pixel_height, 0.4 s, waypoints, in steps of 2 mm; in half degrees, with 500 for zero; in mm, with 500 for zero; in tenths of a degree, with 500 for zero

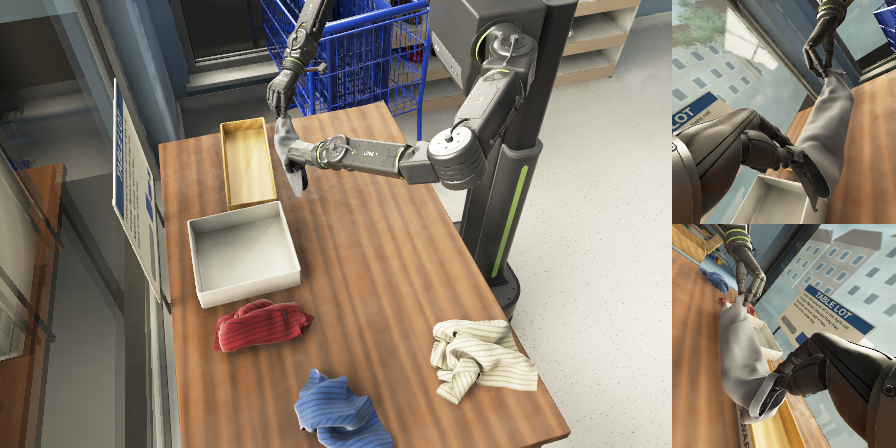R -180 926 1273, -17 91 -37, -41 -41 -82, 0, tips 11 35 105, 18 44 106, 1 42 107, -11 39 102, -23 40 91. L -129 929 1056, -33 92 23, 75 40 -52, 0, tips 14 -39 104, 19 -48 107, 4 -32 102, -10 -38 102, -23 -40 91. Base. Camera 1906, -2 74 68, 100 3 0

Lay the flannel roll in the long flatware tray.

R264098490500504501501t507536478i496477488m504487492r500500500 L275147489500497501500t504466478i497525488m501504497r500500500l500500500 B500500500
